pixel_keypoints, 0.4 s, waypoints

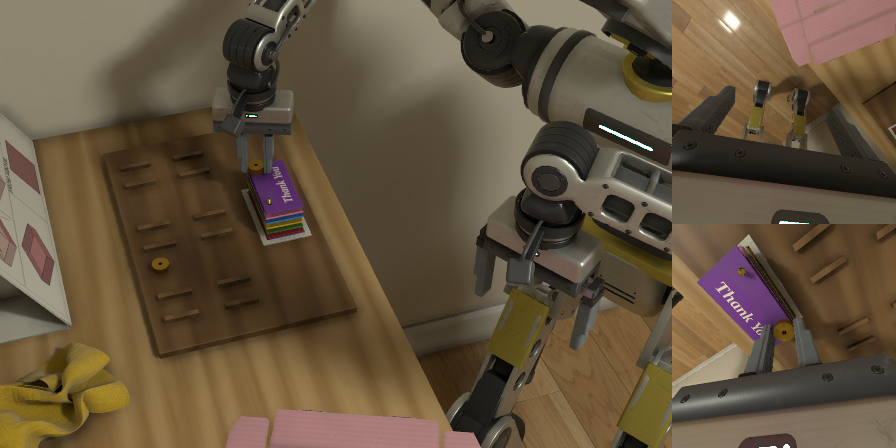R -119 -91 1667, -1 73 68, -100 -4 3, 24. L 210 92 1210, -1 73 68, -77 -44 46, 110. Base. Camera 1159, 1 -73 -68

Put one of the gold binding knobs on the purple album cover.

R417312500426418494413399507 L707505500 B500500500
